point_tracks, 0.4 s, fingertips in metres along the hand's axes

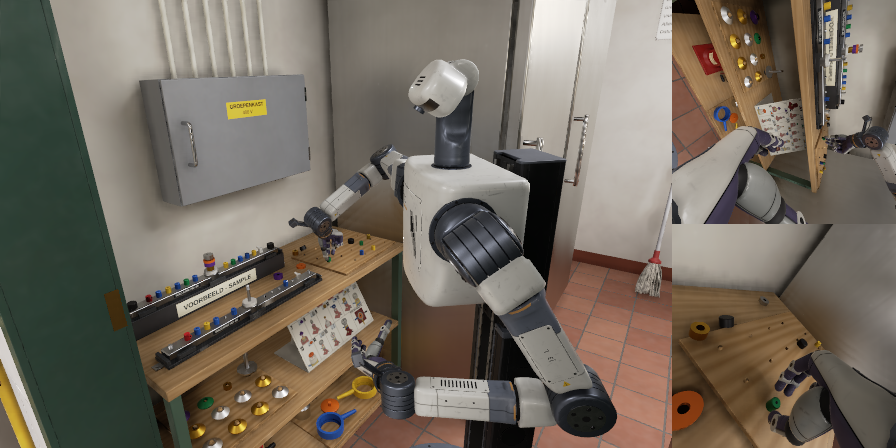R -27 114 1512, 8 89 44, 31 -45 84, 26, tips 15 26 124, 24 66 125, 6 67 125, -10 40 66, -21 39 60. L 90 276 1014, 22 -57 79, 63 -53 -56, 96, tips 15 12 123, 21 -106 124, 4 -106 125, -13 -107 122, -28 -104 102. Base. Camera 662, -4 -94 -34
0: (324.8, 225.0, 1.459)
1: (325.8, 256.5, 1.493)
2: (329.6, 250.3, 1.532)
3 thumb: (0.015, 0.026, 0.124)
4 index: (0.024, 0.066, 0.125)
5 middle: (0.006, 0.067, 0.125)
6 ring: (-0.010, 0.040, 0.066)
7 little: (-0.021, 0.039, 0.060)
10: (362.7, 373.7, 0.919)
11: (386.8, 323.4, 0.982)
12: (355.3, 340.9, 1.047)
13 thumb: (0.015, 0.012, 0.123)
14 index: (0.021, -0.106, 0.124)
15 middle: (0.004, -0.106, 0.125)
16 ring: (-0.013, -0.107, 0.122)
17 little: (-0.028, -0.104, 0.102)
base: (0.000, 0.000, 0.000)

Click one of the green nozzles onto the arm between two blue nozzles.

0: (324.8, 227.2, 1.462)
1: (326.2, 257.9, 1.500)
2: (329.2, 253.1, 1.530)
3 thumb: (0.015, 0.030, 0.124)
4 index: (0.024, 0.059, 0.125)
5 middle: (0.006, 0.061, 0.125)
10: (362.6, 373.6, 0.919)
11: (386.7, 323.3, 0.982)
12: (355.2, 340.9, 1.047)
